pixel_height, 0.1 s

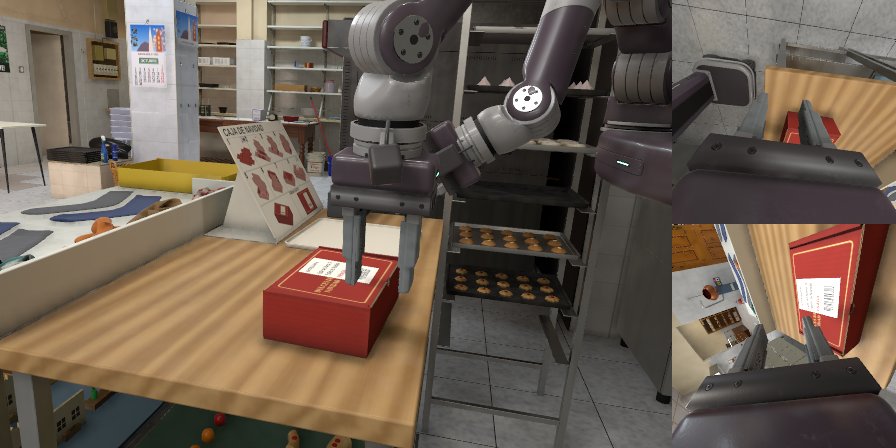R 91 135 752, -79 57 23, 55 82 -16, 50. L 52 173 484, 2 100 8, -96 -1 29, 43. Base. Camera 347, 1 25 97, 100 -4 0

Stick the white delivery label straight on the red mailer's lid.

done
